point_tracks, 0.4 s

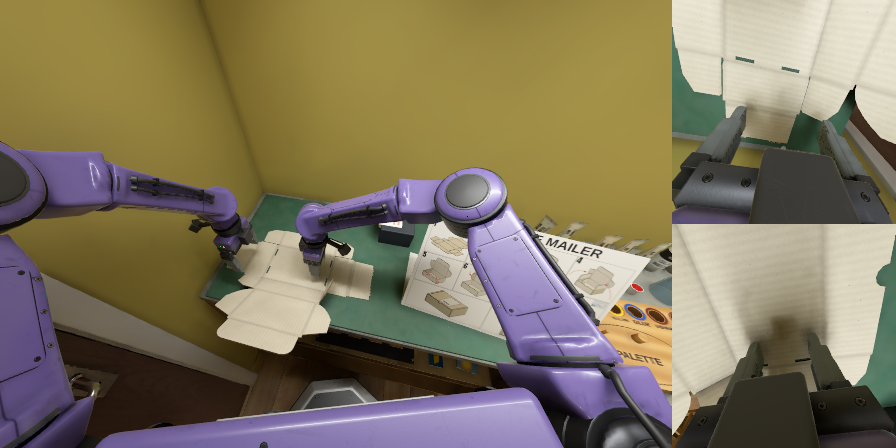R -57 126 713, 0 64 77, 21 -75 63, 56. L -273 90 677, 3 64 76, -21 75 -62, 90. Base. Head -5 50. Camera 1516, 0 -64 -77
0: (314.5, 240.6, 0.621)
1: (313.9, 273.2, 0.689)
2: (320.2, 252.7, 0.736)
10: (229.2, 228.0, 0.586)
11: (235.9, 268.8, 0.643)
12: (252.7, 238.4, 0.712)
base: (0.000, 0.000, 0.000)
head: (-0.087, 0.873)

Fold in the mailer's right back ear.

0: (314.4, 244.8, 0.636)
1: (313.8, 276.2, 0.704)
2: (320.0, 255.9, 0.752)
10: (220.1, 239.4, 0.562)
11: (226.4, 281.3, 0.618)
12: (245.5, 247.5, 0.689)
